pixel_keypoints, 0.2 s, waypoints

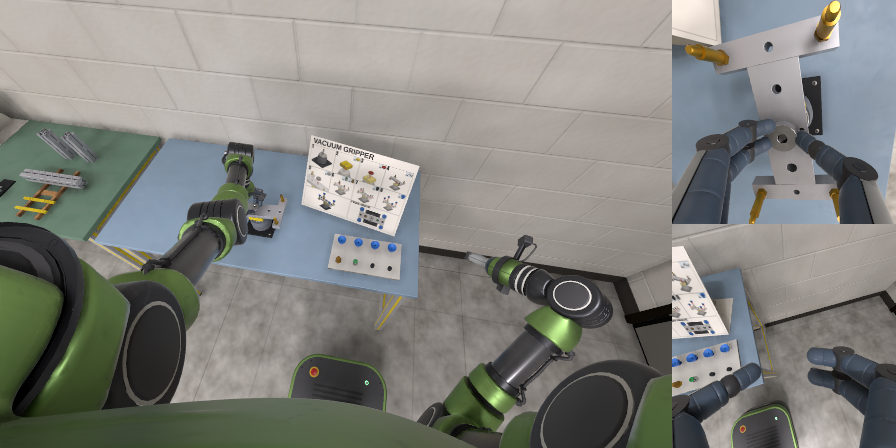R 397 95 688, 23 -6 97, 93 32 -20, 44, tips 0 -31 129, 12 30 131, -12 30 131. L -308 -66 1023, 7 40 91, -38 86 -35, 22, tips 0 20 144, 12 -18 146, -12 -20 147. Base. Camera 969, 0 -52 -85

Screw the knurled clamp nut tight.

R672571500642548499665560502t500500500i500500500m500500500 L404443509415473509421471493t500473487i500518493m500523491 B500500500
